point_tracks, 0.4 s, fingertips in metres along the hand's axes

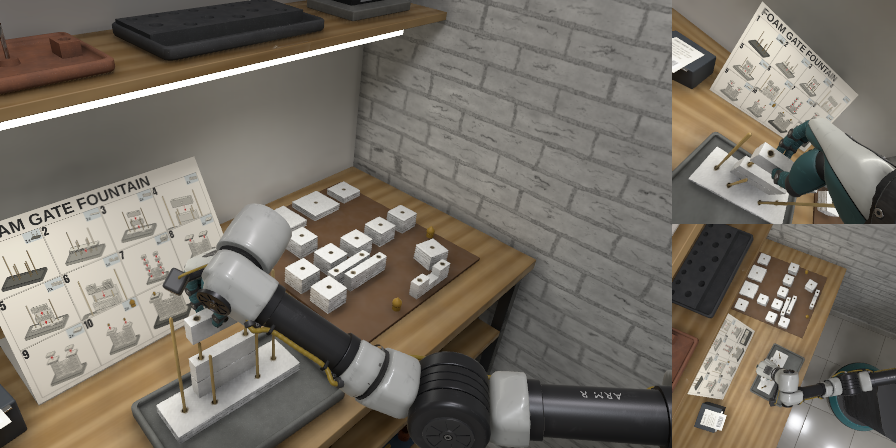R -191 136 821, -6 82 57, -67 -46 58, 17, tips 15 30 124, 23 62 125, 7 61 125, -10 43 56, -22 42 51. Base. Camera 1575, 6 -83 -56
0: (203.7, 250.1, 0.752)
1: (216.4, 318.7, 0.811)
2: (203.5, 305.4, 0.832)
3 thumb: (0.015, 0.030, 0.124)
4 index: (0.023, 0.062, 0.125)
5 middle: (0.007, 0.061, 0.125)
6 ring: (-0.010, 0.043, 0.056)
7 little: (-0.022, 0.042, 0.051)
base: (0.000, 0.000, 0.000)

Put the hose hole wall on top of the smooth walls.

0: (204.6, 260.6, 0.763)
1: (214.5, 324.8, 0.825)
2: (206.9, 316.8, 0.838)
3 thumb: (0.017, 0.049, 0.118)
4 index: (0.023, 0.053, 0.122)
5 middle: (0.006, 0.052, 0.121)
